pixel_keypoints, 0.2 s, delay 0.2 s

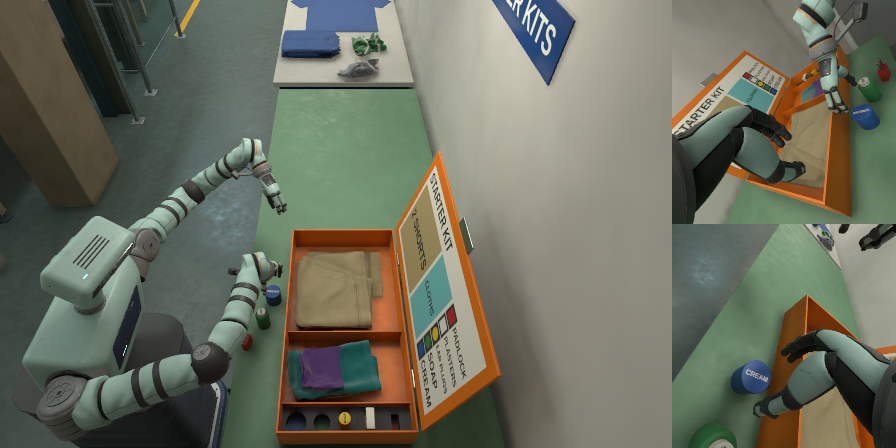R -207 187 1342, -4 75 66, 36 -61 71, 68, tips 13 -1 105, 18 80 105, 3 80 106. L -195 -52 1387, 16 80 58, -62 -38 68, 32, tips 13 -17 104, 18 -62 105, 3 -62 105. Base. Camera 1238, 0 -67 -74

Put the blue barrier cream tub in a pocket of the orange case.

R432552521428605520441576519t500500500i500500500m500500500 L431428500435470502445480497t500500500m500500500 B500500500
